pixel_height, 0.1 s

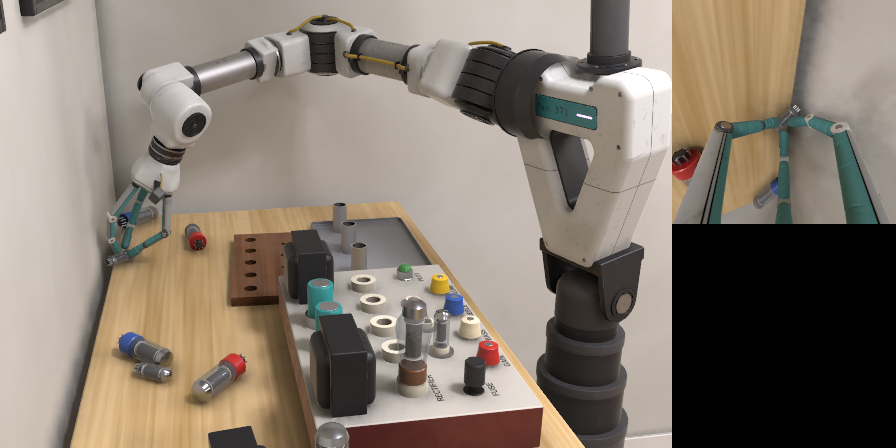R -389 541 1367, -45 89 14, -85 -47 26, 14, tips 0 -13 200, 12 7 200, -11 6 199. Base. Camera 570, 0 34 94, 100 1 0

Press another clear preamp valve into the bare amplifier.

R124249024500500500499t500500499i500500500m501500500 B500500500
